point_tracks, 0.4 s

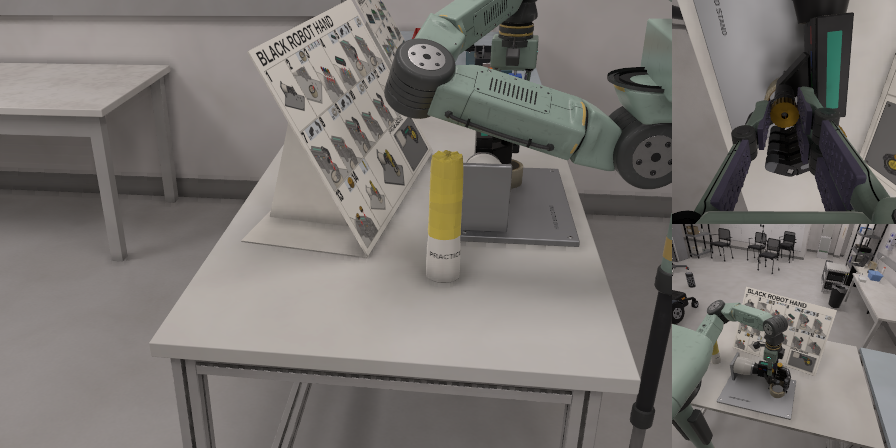R 341 -218 1462, 2 90 43, -96 -9 25, 24. Base. Camera 609, -2 -90 -43
0: (513.5, 50.5, 1.411)
1: (520.2, 112.5, 1.457)
2: (497.4, 111.2, 1.468)
base: (0.000, 0.000, 0.000)

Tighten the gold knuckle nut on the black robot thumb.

0: (512.8, 50.5, 1.412)
1: (513.0, 112.4, 1.458)
2: (503.1, 111.1, 1.468)
